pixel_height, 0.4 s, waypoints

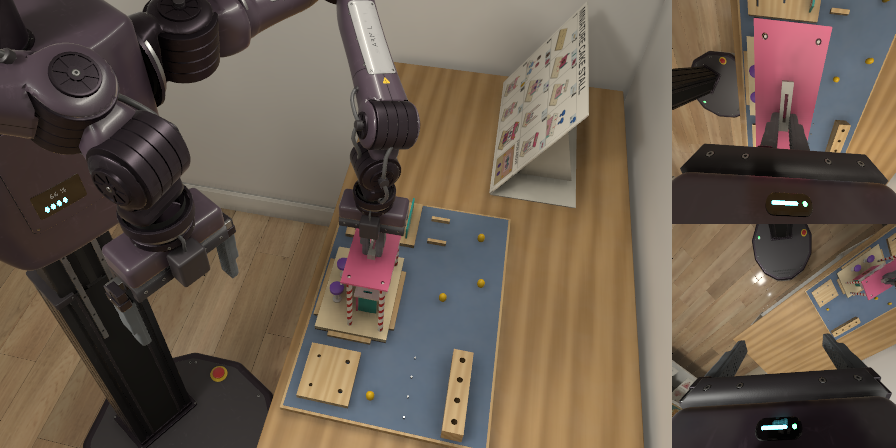R -176 594 402, 0 100 0, 70 0 72, 110. L 47 920 725, 0 100 -1, 97 -1 -24, 13. Base. Camera 1114, -2 76 65, 100 2 0

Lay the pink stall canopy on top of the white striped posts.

R185297520 L372248189500500500487 B500500500
